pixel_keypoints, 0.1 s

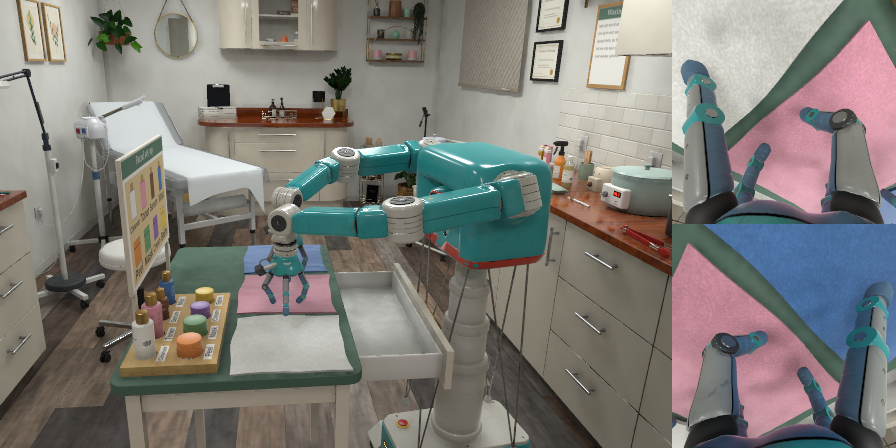R -141 136 1544, -1 96 29, 100 -1 8, 50, tips 0 -32 123, 94 0 110, 0 32 123, -90 0 114. L -128 193 1341, -2 95 30, -100 1 -9, 50, tips 0 32 123, 92 0 112, 0 -31 123, -92 0 112. Base. Camera 1426, 2 -96 -29

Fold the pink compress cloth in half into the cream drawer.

R451510501441568501462568501t500500500i503500497m500500500r496500497 L449547501434613500464612501t500500500i504500496m500500500r496500496
